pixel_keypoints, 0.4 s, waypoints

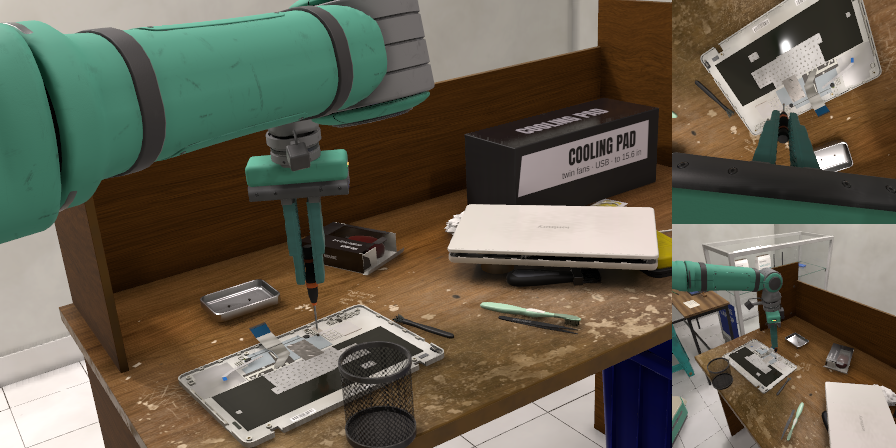R -35 67 1140, 10 92 39, -99 8 7, 14. Camera 1323, -9 -93 -36

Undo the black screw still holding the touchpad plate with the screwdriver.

R462452502482576498465572506
